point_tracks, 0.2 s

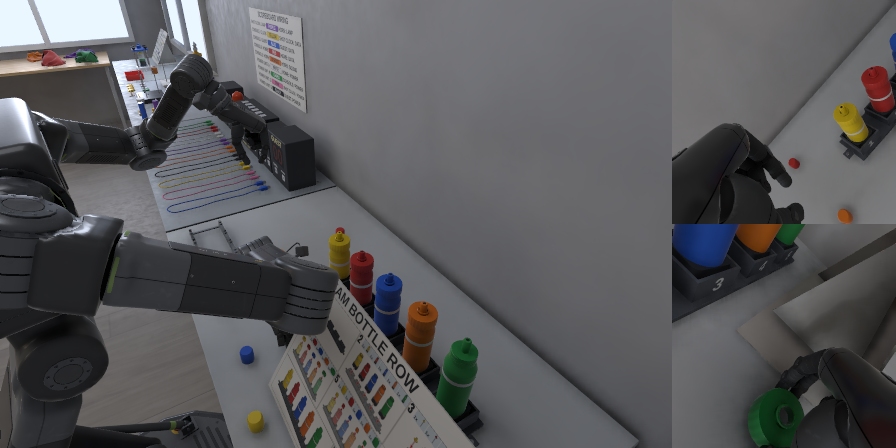R -89 269 874, 1 83 56, 62 43 -65, 48, tips 15 15 124, 24 78 125, 6 77 125, -9 40 59, -21 40 54. L -199 -158 928, 1 83 55, -97 14 -18, 8, tips 15 -30 125, 15 -63 126, 6 -43 75, -10 -40 66, -22 -39 59. Base. Camera 732, -1 -83 -56
0: (292.1, 303.5, 0.807)
1: (287.9, 332.0, 0.896)
2: (304.5, 350.6, 0.851)
3: (0.015, 0.015, 0.124)
4: (0.024, 0.078, 0.125)
5: (0.006, 0.077, 0.125)
6: (-0.009, 0.040, 0.059)
7: (-0.021, 0.040, 0.054)
10: (246.1, 108.6, 0.862)
11: (247.3, 158.6, 0.926)
12: (258.9, 157.3, 0.931)
13: (0.015, -0.030, 0.125)
14: (0.015, -0.063, 0.126)
15: (0.006, -0.043, 0.075)
16: (-0.010, -0.040, 0.066)
17: (-0.022, -0.039, 0.059)
base: (0.000, 0.000, 0.000)

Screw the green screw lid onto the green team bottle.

0: (296.4, 280.8, 0.790)
1: (293.3, 314.1, 0.873)
2: (307.5, 327.7, 0.840)
3: (0.019, 0.053, 0.113)
4: (0.022, 0.056, 0.120)
5: (0.006, 0.059, 0.119)
6: (-0.009, 0.040, 0.058)
7: (-0.021, 0.040, 0.052)
10: (246.1, 108.4, 0.862)
11: (247.3, 158.4, 0.926)
12: (258.9, 157.2, 0.931)
14: (0.016, -0.063, 0.126)
15: (0.006, -0.043, 0.074)
17: (-0.021, -0.039, 0.060)
